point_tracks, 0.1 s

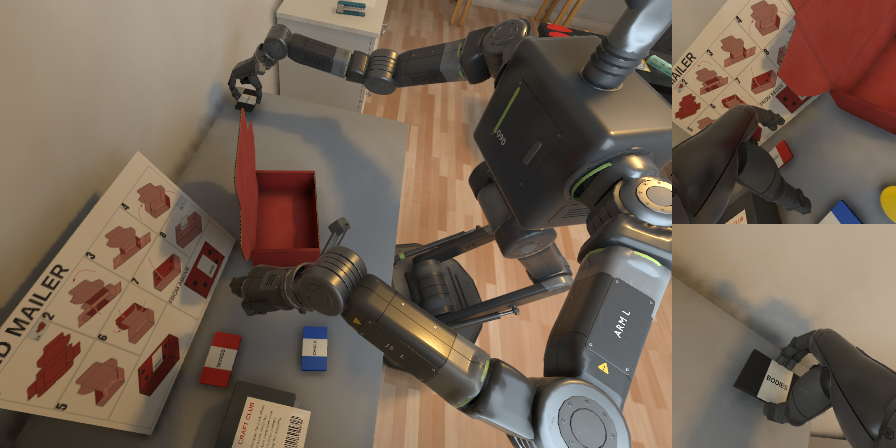R -289 -412 1082, -13 55 83, -97 -24 1, 51, tips 15 9 125, 24 75 126, 7 75 126, -10 40 59, -22 40 53. L -118 138 618, -10 55 83, 95 30 -8, 96, tips 15 12 123, 23 -106 124, 6 -107 125, -10 -40 66, -22 -39 60. Base. Camera 1503, 10 -55 -83
0: (241.9, 60.7, 0.983)
1: (256.3, 98.5, 1.081)
2: (235.1, 93.3, 1.082)
3: (0.015, 0.009, 0.125)
4: (0.024, 0.075, 0.126)
5: (0.007, 0.075, 0.126)
6: (-0.010, 0.040, 0.059)
7: (-0.022, 0.040, 0.053)
10: (267.1, 269.3, 0.518)
11: (300.9, 307.7, 0.613)
12: (242.3, 287.6, 0.623)
13: (0.015, 0.012, 0.123)
14: (0.023, -0.106, 0.124)
15: (0.006, -0.107, 0.125)
16: (-0.010, -0.040, 0.066)
17: (-0.022, -0.039, 0.060)
base: (0.000, 0.000, 0.000)

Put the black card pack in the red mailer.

0: (241.7, 59.3, 0.979)
1: (254.1, 96.8, 1.078)
2: (237.1, 92.7, 1.079)
3: (0.016, 0.018, 0.124)
4: (0.024, 0.071, 0.125)
5: (0.007, 0.071, 0.125)
6: (-0.010, 0.041, 0.058)
7: (-0.021, 0.041, 0.052)
10: (267.0, 269.5, 0.518)
11: (300.8, 307.8, 0.613)
12: (242.3, 287.8, 0.623)
14: (0.023, -0.106, 0.125)
17: (-0.021, -0.038, 0.060)
